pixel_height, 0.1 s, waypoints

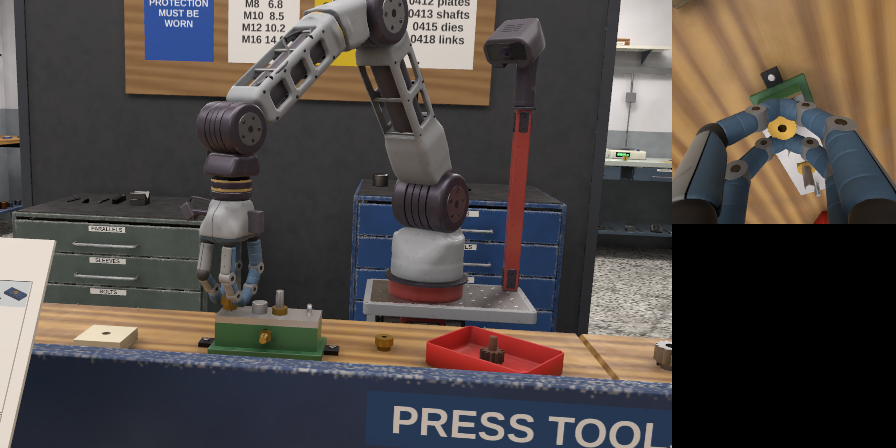R -148 285 997, 0 100 1, 45 -1 89, 0, tips 19 -8 143, 18 0 144, -18 5 143, -18 -1 144. Camera 363, 1 17 99, 100 -3 0

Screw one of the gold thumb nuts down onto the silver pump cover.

R228294081500489501523t499489503i500520503m500516504r500480502
